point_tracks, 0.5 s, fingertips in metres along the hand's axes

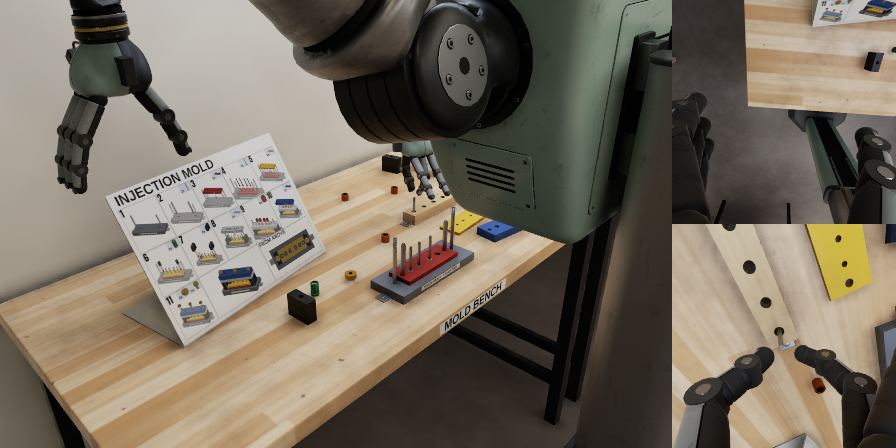R 197 -91 1425, 7 93 37, 44 30 -85, 18, tips 0 -18 145, 23 101 131, 0 17 146, -23 103 129. L -262 -82 726, 4 89 45, 72 -33 61, 126, tips 0 76 145, 23 -74 147, 0 -74 147, -23 -74 147. Base. Camera 655, -4 -89 -45
0: (413.1, 138.9, 1.380)
1: (410.1, 184.4, 1.441)
2: (418.5, 188.1, 1.409)
3 thumb: (0.000, -0.018, 0.145)
4 index: (0.023, 0.101, 0.131)
5 middle: (0.000, 0.017, 0.146)
6 ring: (-0.023, 0.103, 0.129)
10: (108.0, 61.7, 0.673)
11: (179.5, 143.8, 0.771)
12: (70.7, 174.5, 0.682)
13 thumb: (0.000, 0.076, 0.145)
14 index: (0.023, -0.074, 0.147)
15 middle: (0.000, -0.074, 0.147)
16 ring: (-0.023, -0.074, 0.147)
base: (0.000, 0.000, 0.000)

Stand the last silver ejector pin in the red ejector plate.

0: (412.9, 143.5, 1.384)
1: (409.4, 188.6, 1.445)
2: (417.7, 192.5, 1.413)
4 index: (0.023, 0.103, 0.128)
10: (107.6, 61.9, 0.673)
11: (179.2, 143.9, 0.771)
12: (70.4, 174.7, 0.683)
